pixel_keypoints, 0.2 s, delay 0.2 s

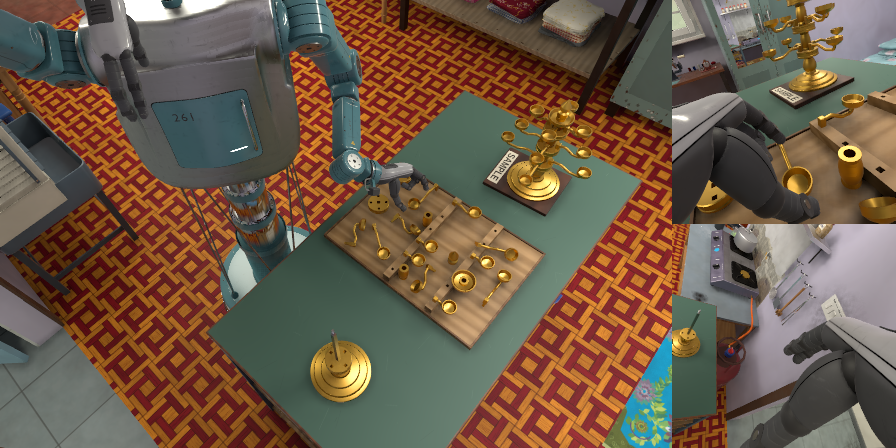R -299 -213 738, 6 54 84, 15 83 -54, 96, tips 15 -12 123, 21 106 124, 4 106 125. L 208 -73 1287, 51 67 54, -73 67 -14, 46, tips 15 -6 125, 15 -89 126, 7 -43 75. Base. Camera 1939, -7 -54 -84

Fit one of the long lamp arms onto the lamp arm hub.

R269186500 L557418516569476515583456515t500495500i500505500m500500500 B500500500
